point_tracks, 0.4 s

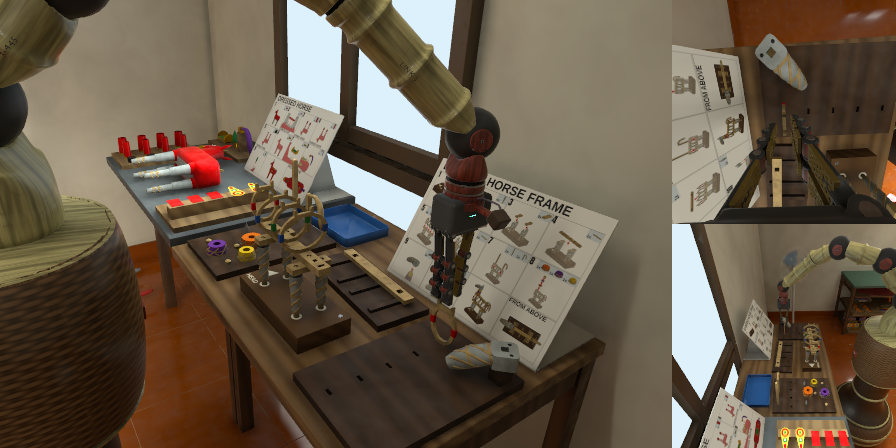R 202 113 870, -3 91 42, -85 20 -49, 22. Base. Camera 1320, 2 -91 -42
0: (457.5, 225.6, 0.820)
1: (457.1, 283.5, 0.880)
2: (439.9, 289.8, 0.860)
base: (0.000, 0.000, 0.000)

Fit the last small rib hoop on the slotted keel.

0: (455.2, 242.5, 0.832)
1: (455.0, 298.4, 0.893)
2: (437.9, 305.0, 0.872)
